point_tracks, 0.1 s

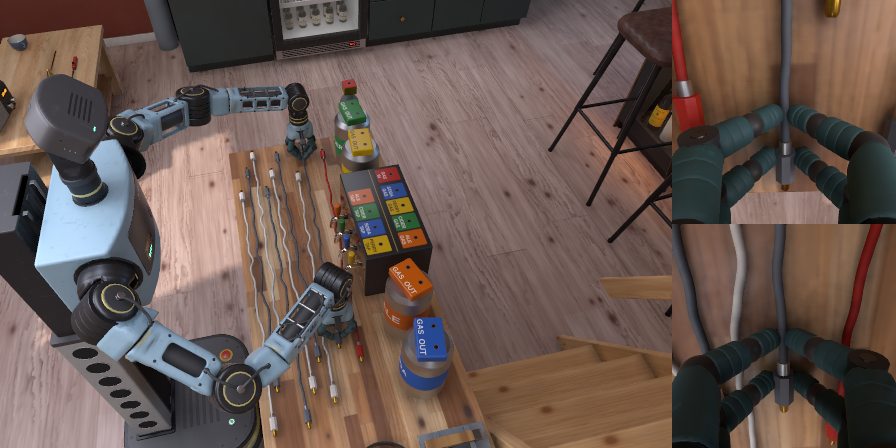R 1 264 1327, 3 63 78, 99 -15 8, 2, tips 19 -10 129, 19 8 129, -19 13 130, -19 -13 130. L -112 -237 1744, 3 64 77, -99 15 -9, 2, tips 19 9 129, 19 -9 129, -19 -12 130, -19 14 130. Base. Camera 1206, -3 -64 -77
0: (333.9, 303.3, 1.234)
1: (331.1, 328.4, 1.327)
2: (339.8, 326.9, 1.328)
3: (0.019, -0.010, 0.129)
4: (0.019, 0.008, 0.129)
5: (-0.019, 0.013, 0.130)
6: (-0.019, -0.013, 0.130)
10: (298.2, 123.0, 1.652)
11: (297.9, 152.0, 1.743)
12: (304.4, 151.1, 1.745)
13: (0.019, 0.009, 0.129)
14: (0.019, -0.009, 0.129)
15: (-0.019, -0.012, 0.130)
16: (-0.019, 0.014, 0.130)
base: (0.000, 0.000, 0.000)

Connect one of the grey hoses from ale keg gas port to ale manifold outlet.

0: (334.0, 300.3, 1.223)
1: (331.6, 325.6, 1.316)
2: (339.5, 324.3, 1.317)
3: (0.019, 0.012, 0.116)
4: (0.019, -0.025, 0.106)
5: (-0.019, -0.023, 0.106)
6: (-0.019, 0.023, 0.106)
10: (298.3, 119.2, 1.642)
11: (298.3, 148.6, 1.732)
12: (304.3, 147.8, 1.734)
13: (0.019, -0.015, 0.114)
14: (0.019, 0.027, 0.102)
15: (-0.019, 0.027, 0.101)
16: (-0.019, -0.026, 0.101)
